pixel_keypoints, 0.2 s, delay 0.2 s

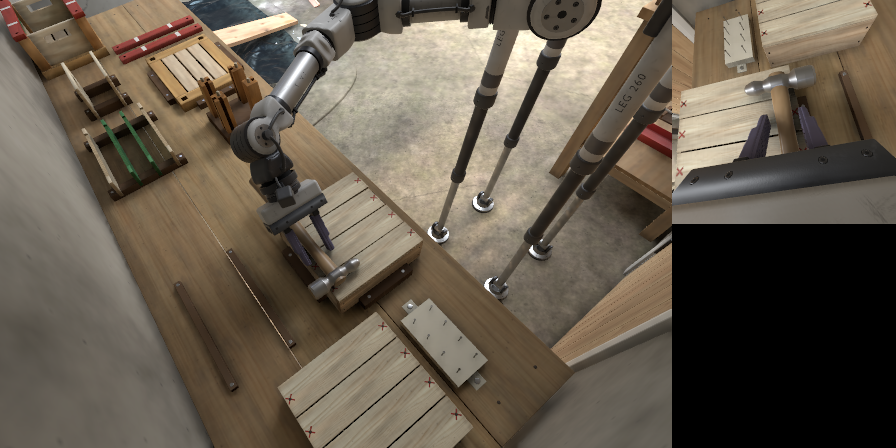R -35 50 688, 44 84 31, -80 52 -28, 40. Base. Camera 686, -7 -54 -84

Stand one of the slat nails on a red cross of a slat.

R447443471492517473465544473 B500500500
